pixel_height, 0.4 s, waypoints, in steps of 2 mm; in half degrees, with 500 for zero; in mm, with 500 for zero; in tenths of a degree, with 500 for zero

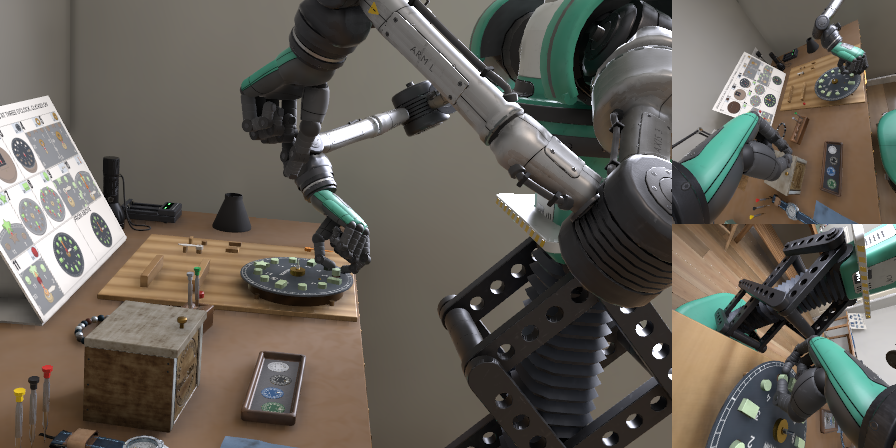R 40 388 1141, -13 92 -36, 95 1 -32, 3, tips 18 33 107, 18 57 109, 6 45 62, -10 43 56, -22 42 51. L -37 145 777, 1 100 0, 59 0 -81, 0, tips 14 -41 123, 18 -52 126, 6 -44 68, -10 -42 60, -21 -40 54. Base. Camera 1206, 2 26 97, 100 -10 0

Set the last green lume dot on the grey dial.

R337274408500500500497t501511494i502489494m500499501r500500500l501499500 L289165531t501497499i501503500m500500499r500500500l500500500 B500500500
